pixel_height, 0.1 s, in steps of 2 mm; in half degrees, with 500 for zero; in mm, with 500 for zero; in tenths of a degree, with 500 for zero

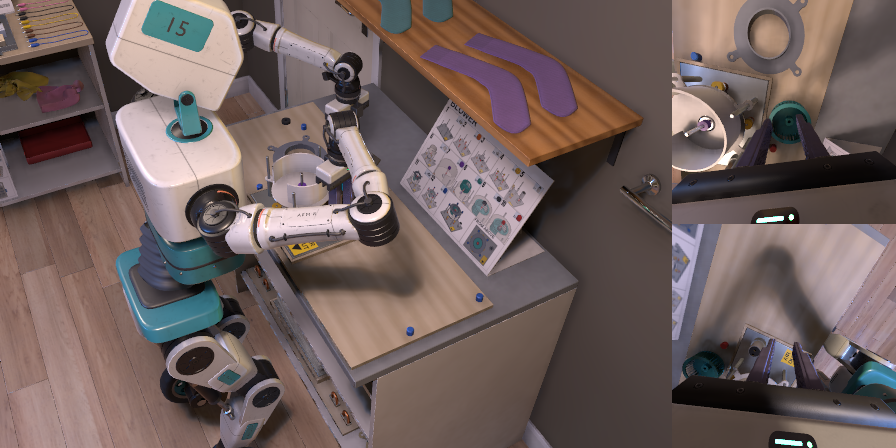R 18 1161 1265, 0 100 1, -70 1 -72, 33. L 33 1203 1576, -1 100 0, 67 1 74, 45. Base. Camera 2142, 0 69 72, 100 0 0

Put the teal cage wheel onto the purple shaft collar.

R351225488499500500500 L354158455500503499500 B500500500
